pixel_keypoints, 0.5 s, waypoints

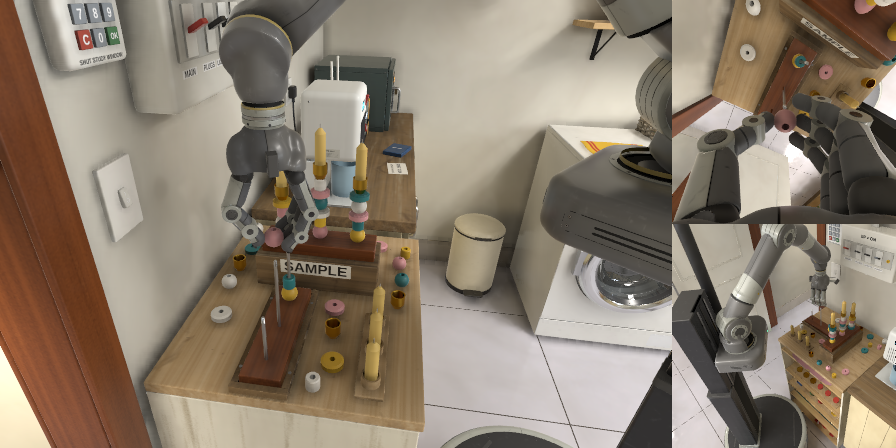R -102 13 670, -1 87 49, 96 -13 25, 27, tips 0 -25 175, 30 19 177, 0 25 179, -30 19 177. Base. Camera 564, 2 -87 -48

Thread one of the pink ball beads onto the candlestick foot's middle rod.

R430427519426531519446527513t500505499i500499500m500490497r500500500 B500500500
